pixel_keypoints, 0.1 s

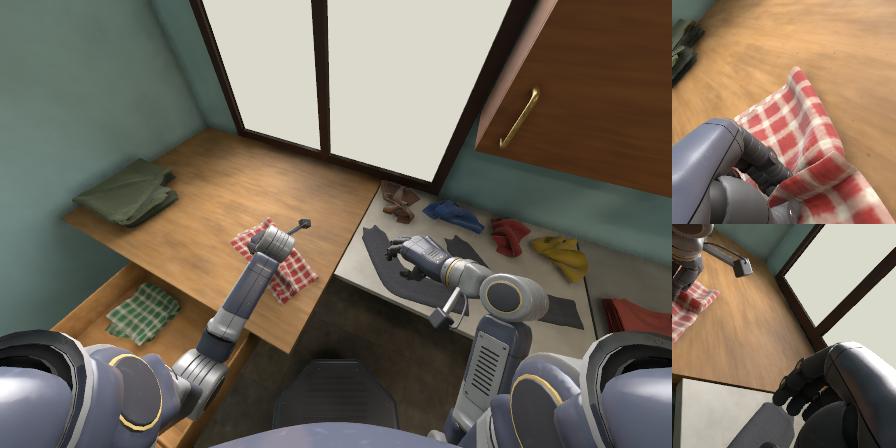R 149 98 538, -19 36 91, -54 -82 21, 31, tips 15 24 124, 21 70 125, 4 70 125, -13 70 121, -28 72 109. L -204 95 728, -1 60 80, 68 59 -44, 0, tips 14 -39 122, 20 -53 125, 4 -54 125, -13 -50 122, -28 -51 109. Base. Head 0 52. Camera 1407, 0 -62 -79

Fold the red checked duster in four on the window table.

R588541501568575499553544502t500499500i500500500m500500500r500500500 L428511500438546499435540499t506468484i499519491m501511495r500503499l500500500 B500500500
